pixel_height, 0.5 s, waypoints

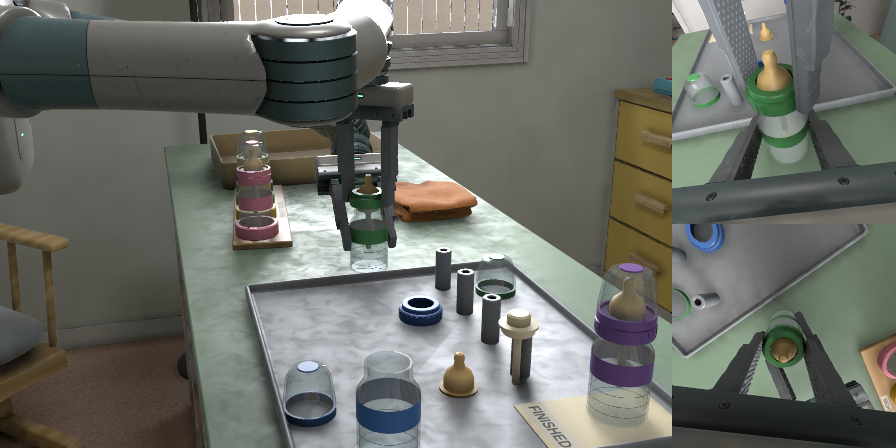R 41 324 1118, 1 100 0, -87 1 50, 55. L 42 391 1113, 11 50 -86, -99 0 -13, 57. Base. Camera 442, -1 31 95, 100 2 0

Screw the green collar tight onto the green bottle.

R367197114500500500492 L368238051500500500494 B500500500
